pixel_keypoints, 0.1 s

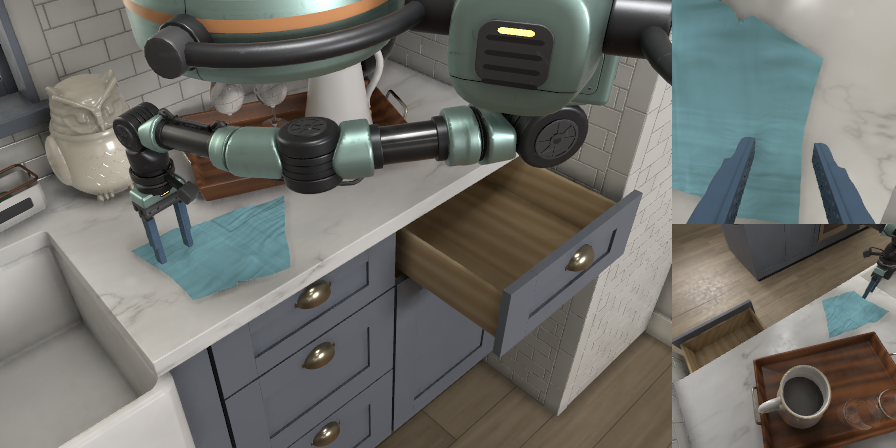R -283 41 1114, 5 77 63, -67 49 -55, 46. Camera 1695, -4 -78 -63

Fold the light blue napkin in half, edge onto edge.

R314446504345515504315545502
